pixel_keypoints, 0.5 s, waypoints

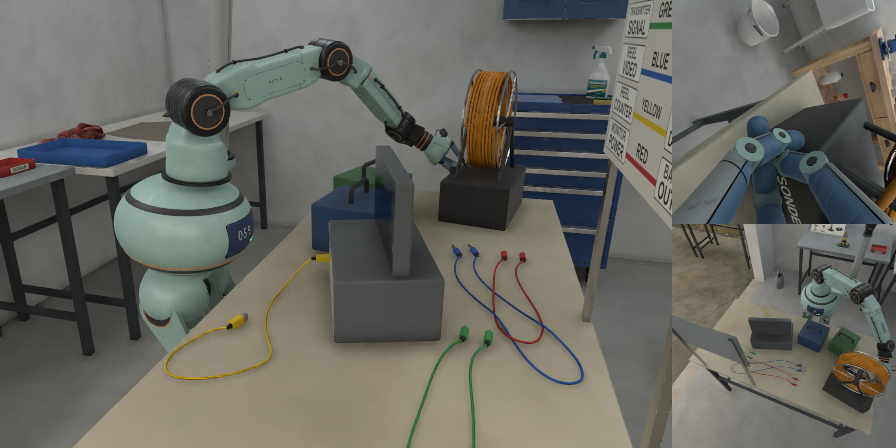R 411 -171 1669, 85 52 9, 17 -10 -98, 28, tips 0 12 139, -28 -3 129, 2 -25 135. Base. Camera 493, 0 -94 -34

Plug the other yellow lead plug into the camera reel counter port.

R607389491634424497643417481t500516485i497485487m532506476 B500500500
